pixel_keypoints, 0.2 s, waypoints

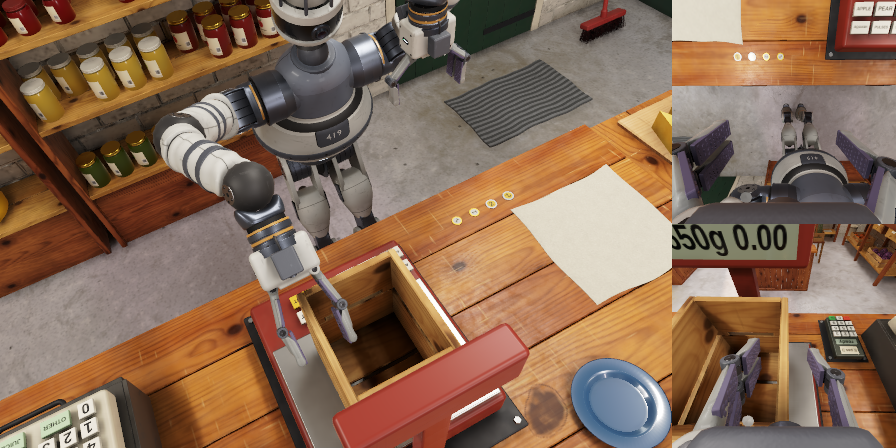R -19 158 672, 43 90 2, -89 43 -18, 60. L 168 -252 933, 12 60 79, -89 42 -18, 120. Camera 886, -12 -60 -79

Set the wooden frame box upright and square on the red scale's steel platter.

R434510483499611484446652483 L589214500
